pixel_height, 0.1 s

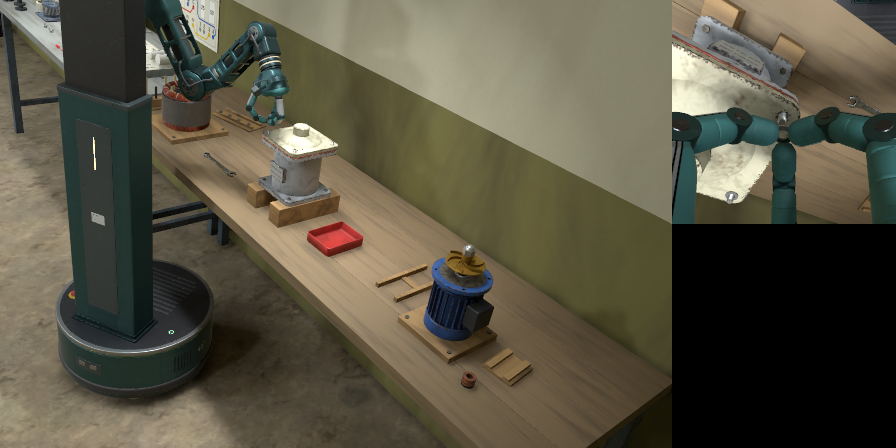R -94 732 1752, 0 100 0, -61 0 80, 9, tips 0 -14 137, 11 6 137, -11 6 136. Base. Camera 986, 7 51 86, 99 -13 0

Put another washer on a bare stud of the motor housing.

R267124249500500500491t500504497i495499497m503497497 B500500500
